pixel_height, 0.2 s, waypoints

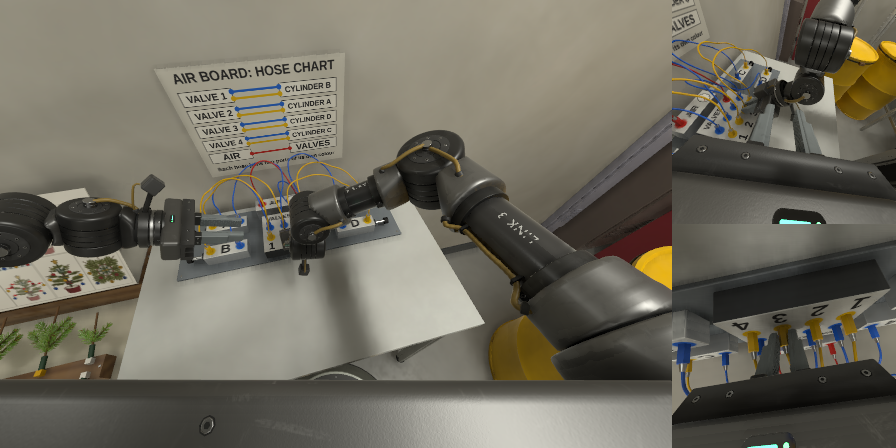R -110 579 418, -23 70 68, -95 -1 -31, 14. L -204 390 284, 84 44 30, 34 -1 -94, 28. Base. Head 0 53. Camera 649, 0 80 61, 100 0 0

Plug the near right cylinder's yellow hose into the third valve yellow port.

R299229071499500500486 L235228259
